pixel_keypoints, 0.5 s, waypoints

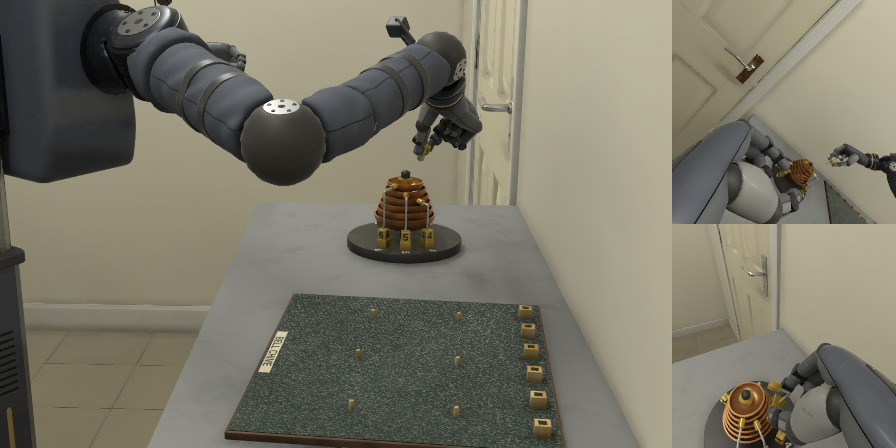R 139 -119 1481, -35 67 65, 76 -20 62, 2, tips 16 34 124, 17 57 126, 7 45 62, -10 43 56, -22 42 51. L -196 -293 1781, 39 39 -84, -91 4 -41, 12, tips 15 -28 124, 15 -66 126, 6 -44 74, -10 -40 66, -21 -39 59. Base. Camera 491, 0 -96 -29

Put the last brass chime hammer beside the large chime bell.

R585257559541337554546333553t502514495i502485494m500500500r500500500l500500500 L443306504445299496458307492t500500500i500500500m500500499r500500500l500500500 B500500500
